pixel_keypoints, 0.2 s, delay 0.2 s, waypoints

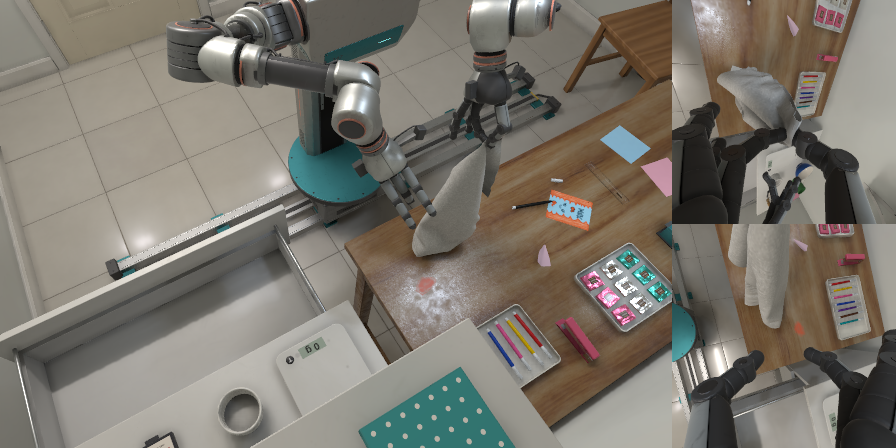R 138 -75 987, 45 51 74, 33 68 -66, 46, tips 0 -33 145, 23 103 129, 0 31 146, -23 103 129. L 311 -173 964, 14 84 53, 48 41 -78, 0, tips 0 11 143, 23 -78 145, 0 -3 141, -23 -77 145. Base. Camera 1857, 1 -49 -87

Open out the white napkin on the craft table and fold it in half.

R524405526551432516559464518t500499500i500500501m500500500r500500500 L646257459658349449651347451t500471481i500500500m500536471r500500500 B500500500
